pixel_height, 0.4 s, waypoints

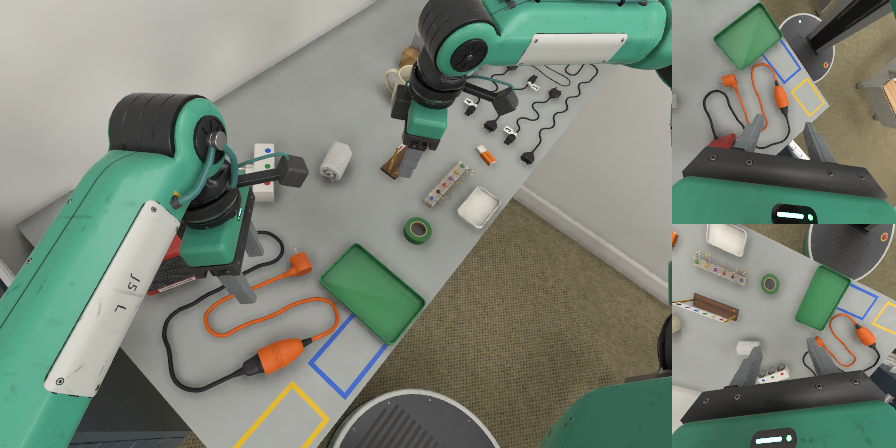R 163 465 393, 0 100 0, -17 0 -99, 66. L -63 458 177, 25 95 -20, -3 -20 -98, 60. Camera 764, 9 87 48, 99 -10 0

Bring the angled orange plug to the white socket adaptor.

R382172261500449500500 L264277282474434485500
